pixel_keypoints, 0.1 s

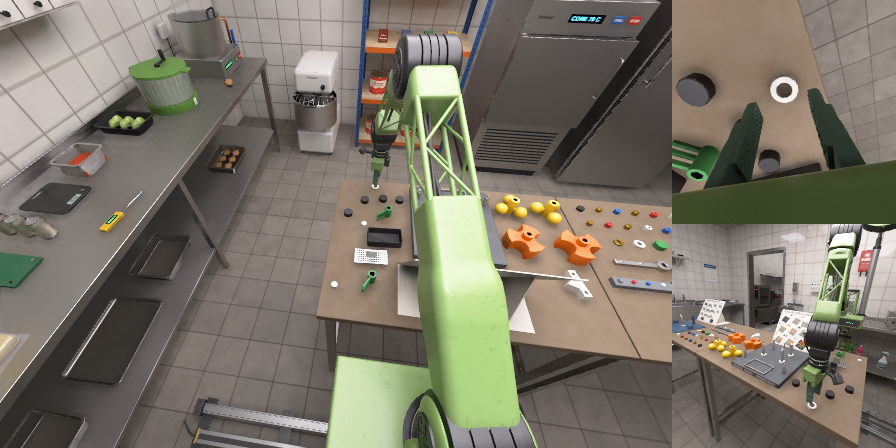R 181 -199 1243, 0 64 76, 28 -73 62, 48. Base. Camera 872, 0 -64 -77

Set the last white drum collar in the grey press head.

R542402504 B500500500
